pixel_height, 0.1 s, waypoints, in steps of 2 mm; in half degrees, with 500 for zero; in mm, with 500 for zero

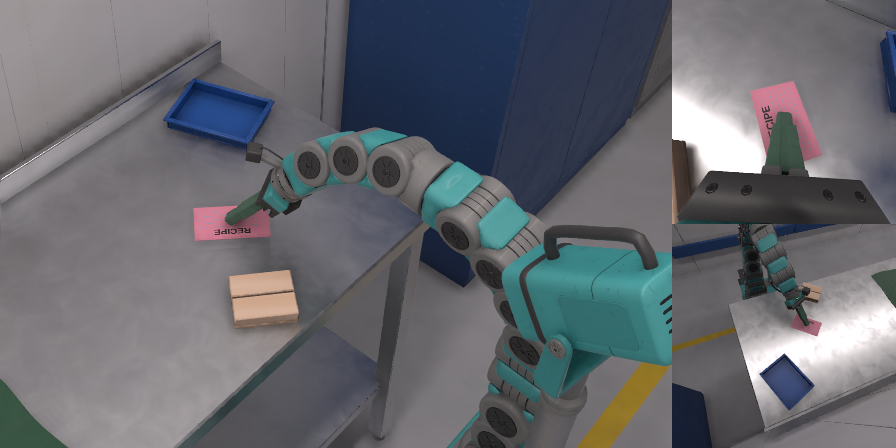R -109 1261 1194, -64 75 17, 25 0 97, 0. Camera 2077, 4 73 68, 100 -5 0

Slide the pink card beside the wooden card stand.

R267228407500500497500
